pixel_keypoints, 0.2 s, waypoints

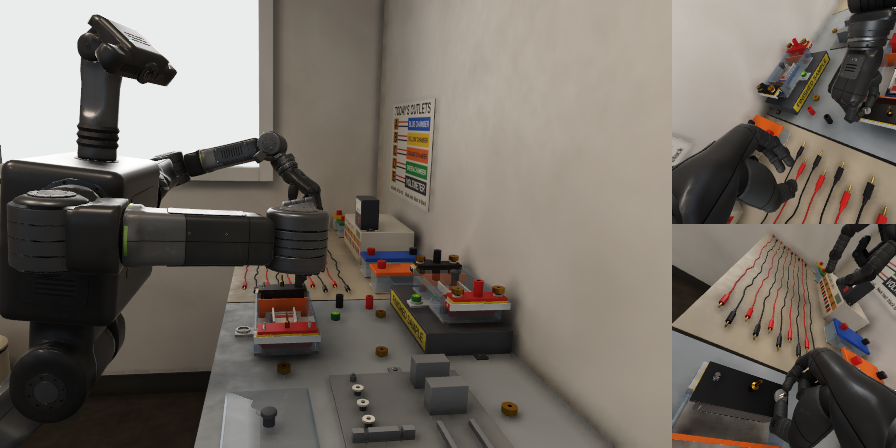R -82 150 1194, -3 98 20, 12 -19 97, 5, tips 18 32 107, 18 59 108, 6 45 64, -10 42 57, -22 41 52. L -89 -14 1358, -2 98 20, -92 -10 38, 15, tips 15 -32 124, 24 -62 126, 6 -62 125, -10 -40 66, -22 -39 60. Base. Camera 442, 3 -98 -19

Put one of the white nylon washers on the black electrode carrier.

R466519500464593503466590497t500502499i500497499m500500500r500500500l500500501 L467426500460490501474492499t500500500i500500500m500500500r500500500l500500499 B500500500
